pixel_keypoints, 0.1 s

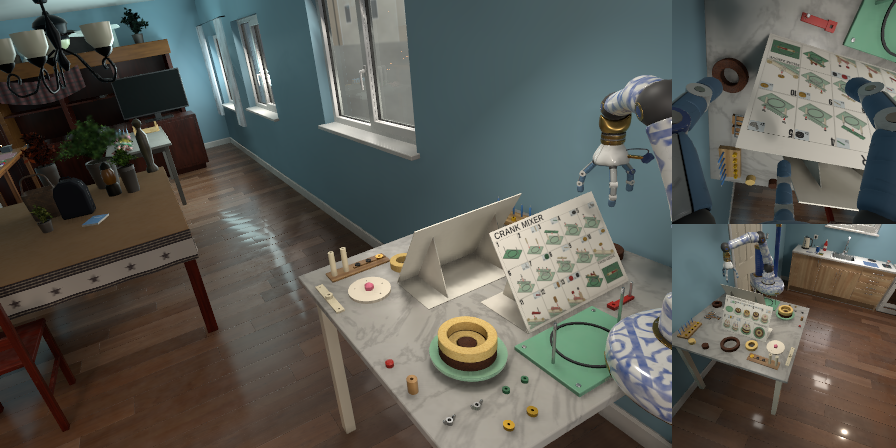R 794 -93 1291, 15 90 41, -97 21 -11, 128, tips 0 -72 146, 62 36 147, -63 36 147. Base. Camera 876, -16 -90 -41

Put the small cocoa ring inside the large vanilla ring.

R775380527793432525750445528t500500500i500500500m500500500 B500500500
